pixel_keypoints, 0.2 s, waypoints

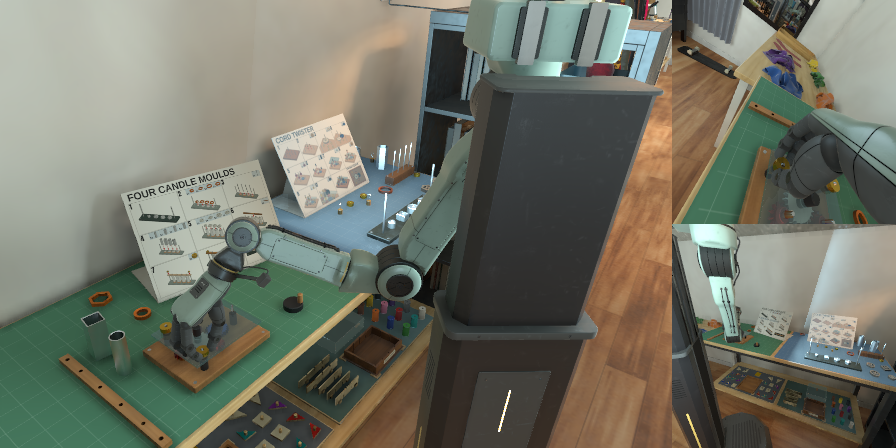R -285 266 1060, -3 88 47, -78 28 -56, 16, tips 20 40 148, 31 74 150, 7 75 149, -13 51 68. Base. Camera 821, 3 -88 -47

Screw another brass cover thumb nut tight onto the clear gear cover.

R362617499372682493363685505t503528489i497486495m500485494r500500499 B500500500
